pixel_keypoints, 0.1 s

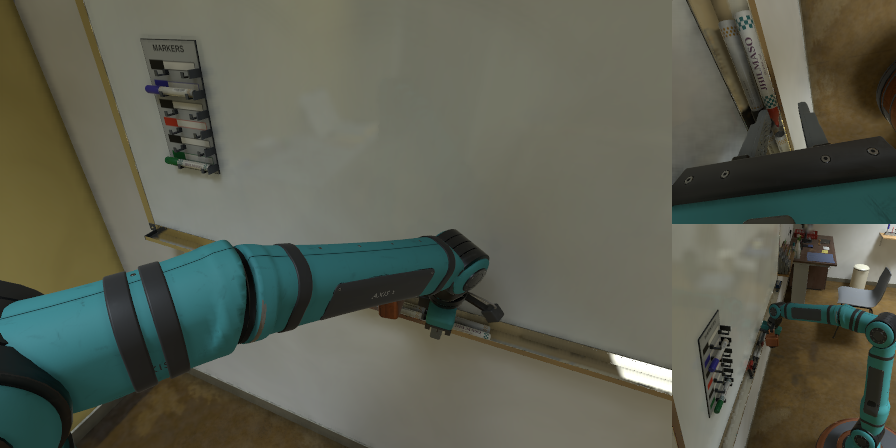R 216 212 700, 11 68 73, -37 70 -60, 36. Camera 1432, 1 -86 -52

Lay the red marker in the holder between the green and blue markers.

R626611484617639484613671489
